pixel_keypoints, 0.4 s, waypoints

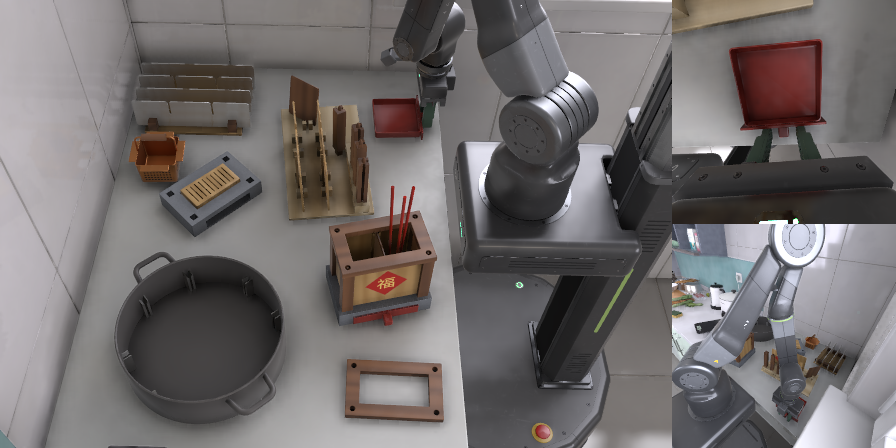R 184 -224 1531, -1 61 79, -3 -79 61, 33. Camera 1893, 1 -61 -79

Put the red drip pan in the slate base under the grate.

R595269501589342508588331495
